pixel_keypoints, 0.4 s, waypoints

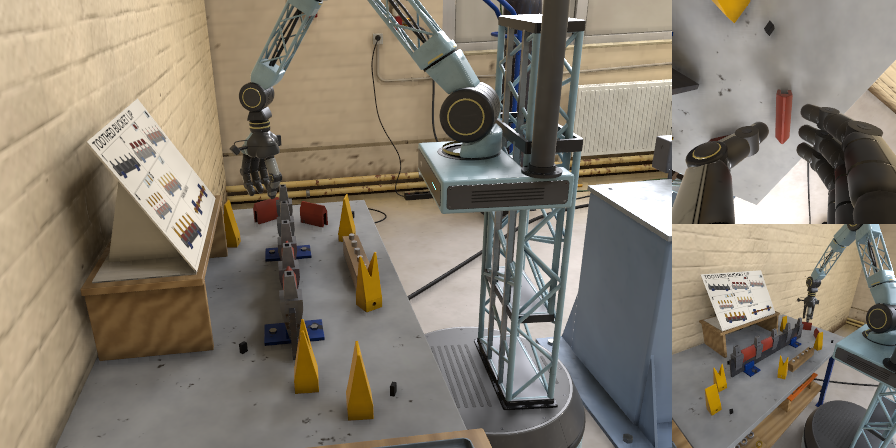R -211 -106 1781, 4 93 38, -61 -27 74, 40, tips 0 -33 176, 30 30 178, 0 30 178, -30 30 178. Camera 660, -4 -93 -37

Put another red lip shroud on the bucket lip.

R428416512437477510425469514t500499500i500500500m500500500r500500500
